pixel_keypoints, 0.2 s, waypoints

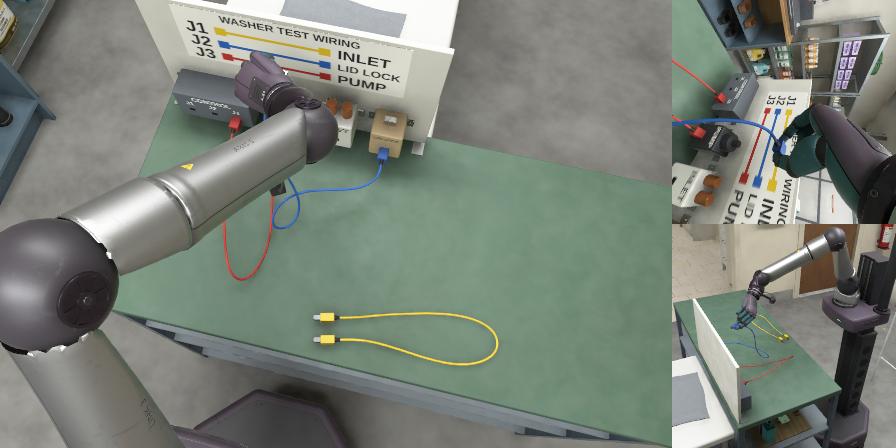R -96 -224 853, 23 -38 89, -92 -38 8, 7, tips 14 31 124, 15 62 125, 7 45 63, -10 43 56, -22 42 51. Base. Camera 987, 0 -35 -94

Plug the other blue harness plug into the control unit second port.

R380322545413303540402298539t501510497i502489496m500500500r500500500l500500500
